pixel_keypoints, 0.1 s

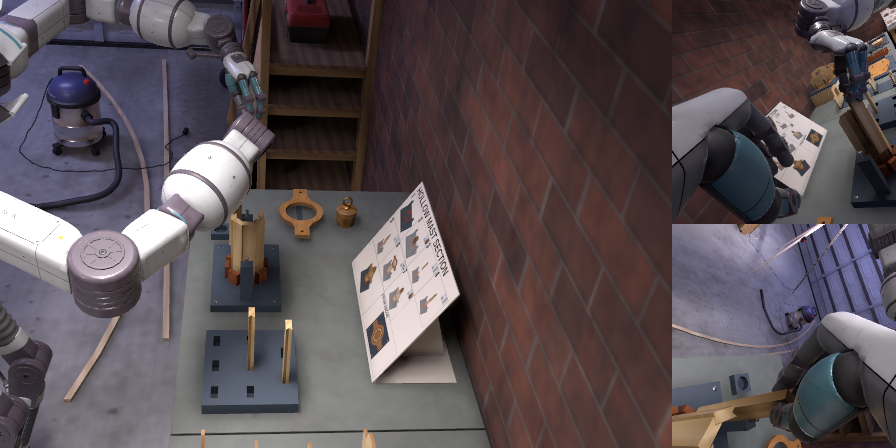R -240 -90 1812, 18 56 81, -76 -44 48, 7, tips 21 44 153, 30 71 155, 6 72 154. L -229 -292 2026, 20 96 18, -51 -6 86, 26, tips 21 -35 153, 30 -81 154, 5 -81 155. Base. Camera 1273, 8 -81 -59

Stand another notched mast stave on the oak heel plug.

R384406500402456501396450499t502523492i500484494m501493497 L403266500409335501417333498t500500500i500499500 B500500500
